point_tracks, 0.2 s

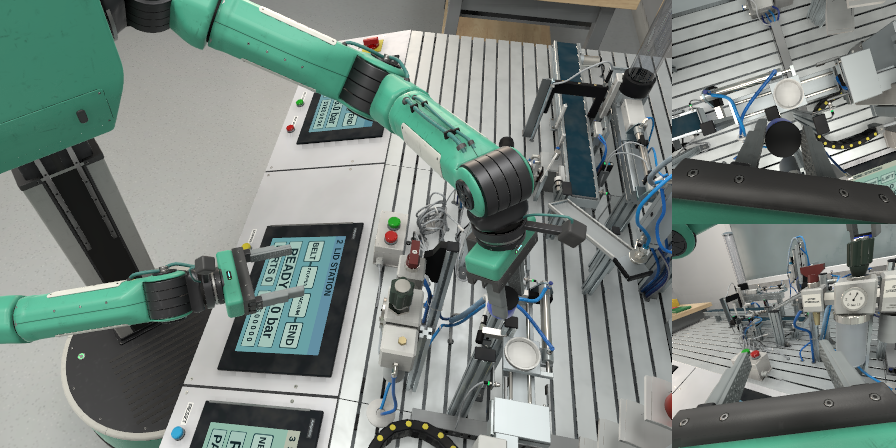R -79 82 964, 95 -18 24, 29 75 -59, 79. L 248 107 792, 27 76 59, -63 60 -49, 39. Camera 1017, 0 -62 -78
0: (221.3, 283.7, 0.935)
1: (283.1, 247.5, 0.993)
2: (296.9, 292.8, 0.935)
10: (499.1, 235.0, 0.721)
11: (496.9, 311.0, 0.778)
12: (516.6, 283.5, 0.807)

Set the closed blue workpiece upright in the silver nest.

0: (221.3, 284.0, 0.935)
1: (283.2, 247.8, 0.993)
2: (296.9, 293.1, 0.935)
10: (505.4, 239.4, 0.720)
11: (508.9, 306.3, 0.785)
12: (515.6, 296.7, 0.795)
